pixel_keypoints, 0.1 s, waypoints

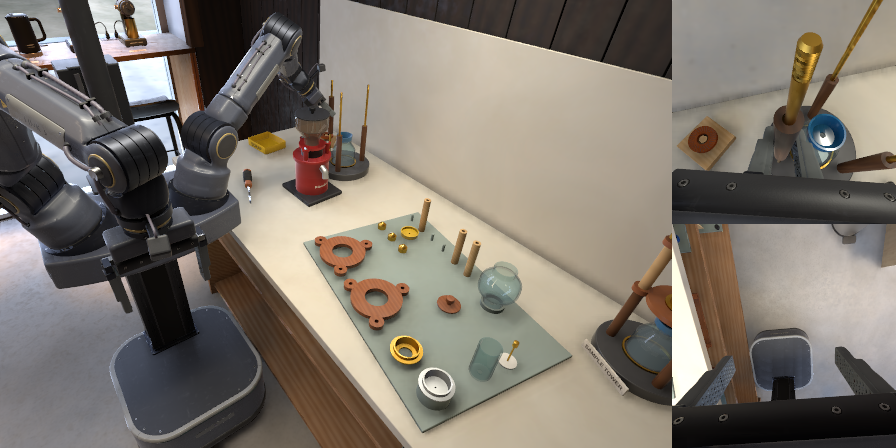R -264 98 625, -4 80 60, -80 33 -50, 110. L -19 -427 1524, 64 48 60, 28 58 -76, 19. Base. Camera 781, 4 -80 -60

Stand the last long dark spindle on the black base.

R313500501371567500287618501 L473313514494345518493343509 B499500500
